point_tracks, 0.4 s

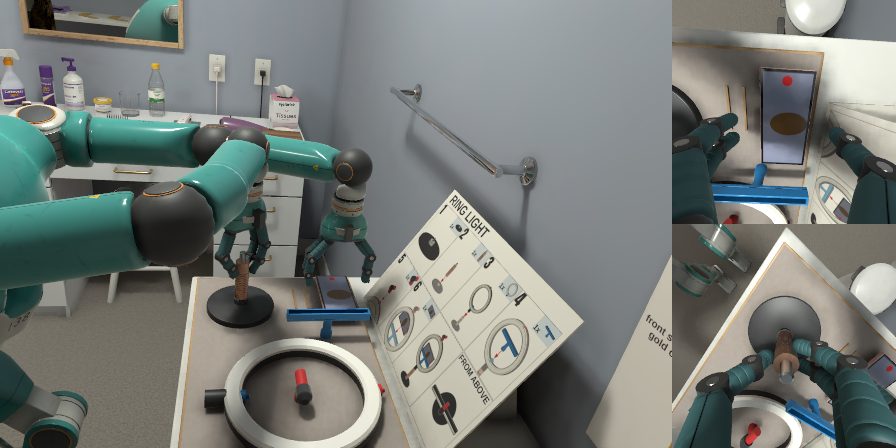R -177 80 937, -13 88 46, 61 -29 73, 20, tips 0 -20 146, 12 18 147, -12 18 147. L 4 106 1012, -12 89 43, 98 2 22, 100, tips 0 59 146, 12 -58 147, -12 -58 147. Base. Camera 1372, 12 -89 -44
0: (243.6, 208.7, 0.882)
1: (232.6, 269.6, 0.922)
2: (248.8, 262.0, 0.951)
3: (0.000, -0.020, 0.146)
4: (0.012, 0.018, 0.147)
5: (-0.012, 0.018, 0.147)
10: (344.2, 222.4, 0.960)
11: (365.2, 275.2, 1.025)
12: (307.7, 275.3, 0.999)
13: (0.000, 0.059, 0.146)
14: (0.012, -0.058, 0.147)
15: (-0.012, -0.058, 0.147)
base: (0.000, 0.000, 0.000)

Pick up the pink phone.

0: (242.9, 208.6, 0.882)
1: (234.9, 265.4, 0.935)
2: (245.7, 265.8, 0.939)
3: (0.000, 0.005, 0.134)
4: (0.012, -0.003, 0.138)
5: (-0.012, -0.002, 0.138)
10: (344.2, 222.4, 0.960)
11: (365.4, 275.2, 1.025)
12: (307.6, 275.3, 0.999)
13: (0.000, 0.060, 0.145)
14: (0.012, -0.058, 0.146)
15: (-0.012, -0.058, 0.146)
